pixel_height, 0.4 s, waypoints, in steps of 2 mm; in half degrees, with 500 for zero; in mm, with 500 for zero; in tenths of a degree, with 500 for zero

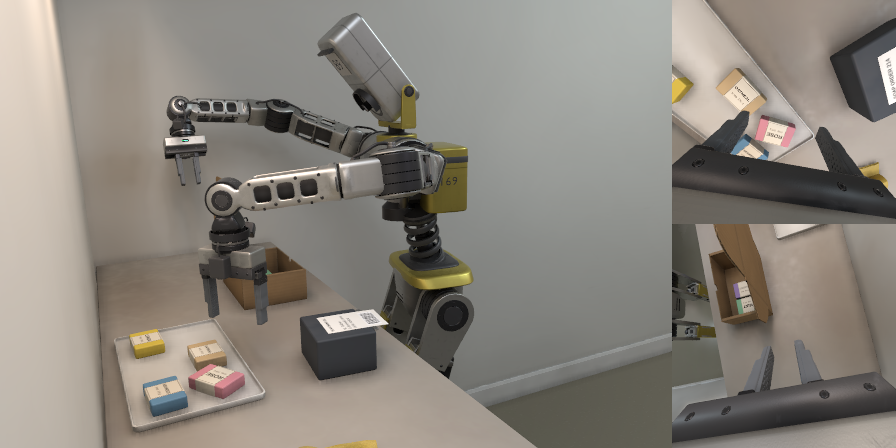R -407 226 1540, 17 91 -39, -92 1 -39, 30. L -189 378 941, 2 100 -2, 90 -2 -44, 93. Base. Camera 1371, -1 23 97, 100 4 0

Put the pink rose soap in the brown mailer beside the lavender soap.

R190179573 L212333491502508502500 B500500500
